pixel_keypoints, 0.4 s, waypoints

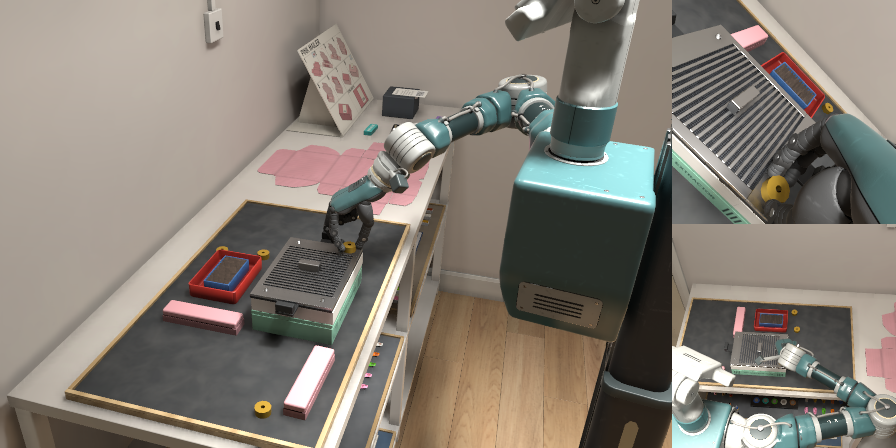R 25 37 1254, -1 88 47, -100 -4 6, 17, tips 14 29 124, 25 60 126, 6 61 125, -10 42 56, -22 41 51. Base. Camera 743, 2 -88 -48

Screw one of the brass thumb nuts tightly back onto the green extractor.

R513443499515530494508523505t504519494i498490496m500493497r500501499l501500500 B500500500
